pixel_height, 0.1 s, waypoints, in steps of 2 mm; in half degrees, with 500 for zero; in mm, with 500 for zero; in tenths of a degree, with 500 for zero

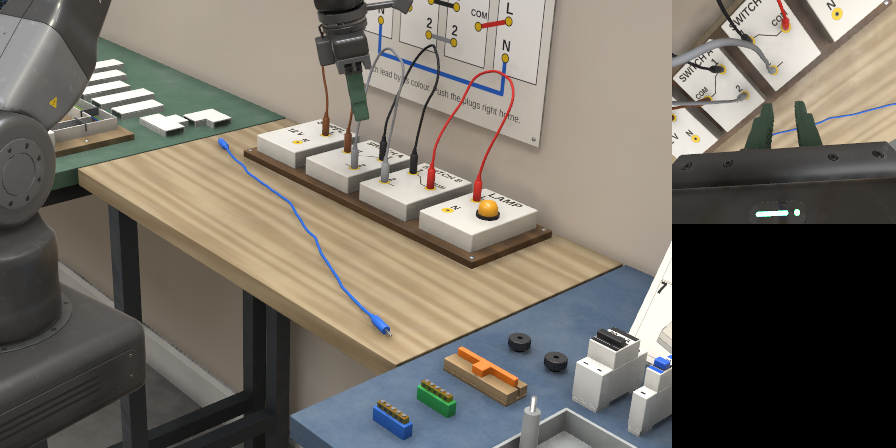R 50 508 1524, 21 98 2, 10 0 -100, 23. Base. Camera 1473, 1 41 91, 100 -3 0

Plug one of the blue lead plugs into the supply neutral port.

R313092484503541531500 B500500500
